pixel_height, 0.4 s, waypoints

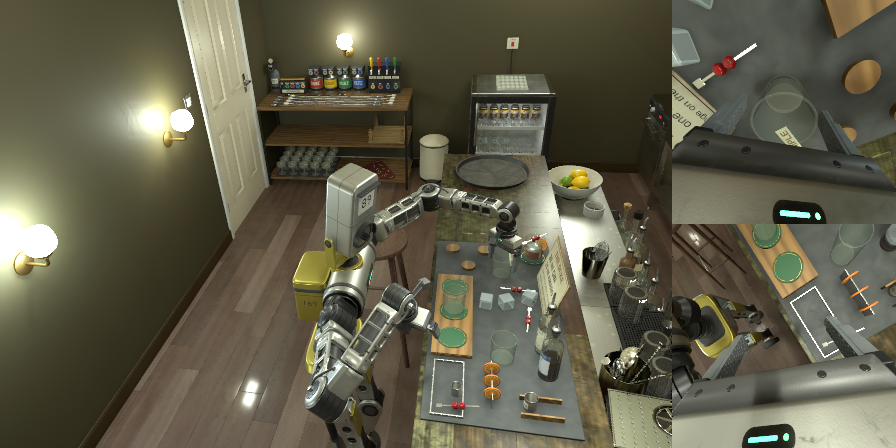R 136 1026 1063, 27 87 42, 84 0 -54, 110. L 504 1179 1523, 0 100 0, -54 0 84, 98. Base. Camera 1249, -4 54 84, 100 8 0

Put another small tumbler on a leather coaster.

R415326223 L502261071500500500483 B500500500
